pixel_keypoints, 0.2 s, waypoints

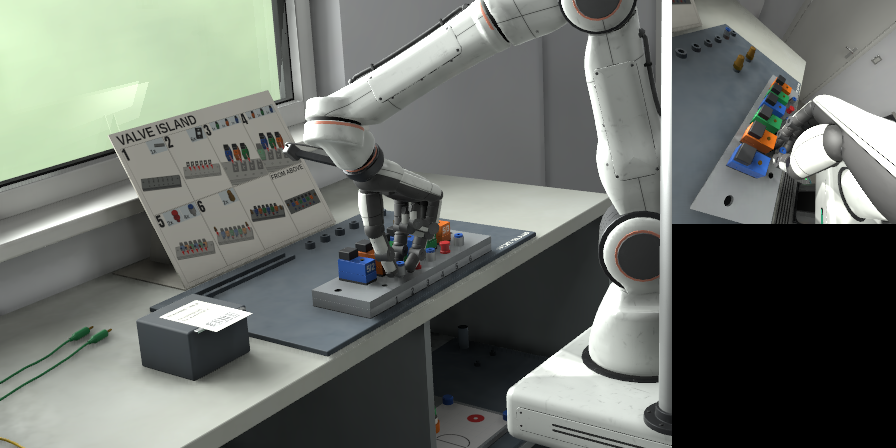R 101 60 1809, 11 96 27, 68 -27 68, 8, tips 22 50 176, 33 77 178, 9 81 178, -14 61 80, -31 59 72. Base. Camera 656, -8 -95 -29

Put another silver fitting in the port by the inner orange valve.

R554448500557557502565552499t499508498i499496499m500493497r499500500l501500500 B500500500
